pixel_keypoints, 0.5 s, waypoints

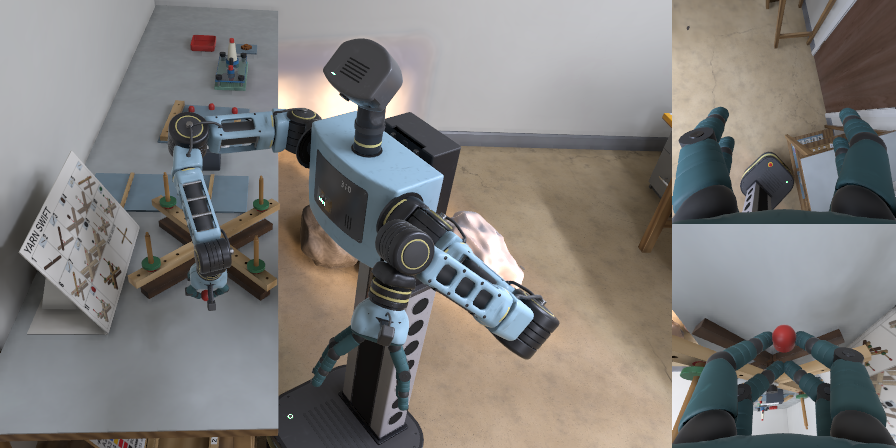R -319 155 1526, -25 40 88, -96 4 -29, 18, tips 19 -17 131, 19 18 131, -19 6 130, -19 -6 130. L 37 241 935, -28 94 19, -96 -27 -3, 112, tips 19 66 131, 19 -66 131, -19 -66 131, -19 66 131. Base. Camera 1196, 7 -79 -61

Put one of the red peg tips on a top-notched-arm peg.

R351481530354545496344543500t500505498i500491497m500494497r500506497 L547628500 B500500500
